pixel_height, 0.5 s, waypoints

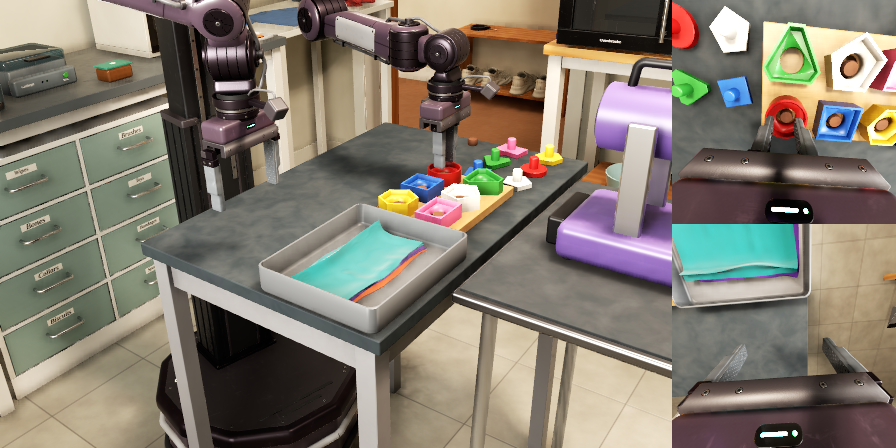R -160 434 996, 0 100 0, -61 0 -79, 110. L 185 505 1262, 1 100 0, -62 0 -79, 29. Base. Camera 570, -2 45 89, 100 5 0

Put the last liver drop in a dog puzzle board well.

R246188135 L455135079500500500503 B500500500
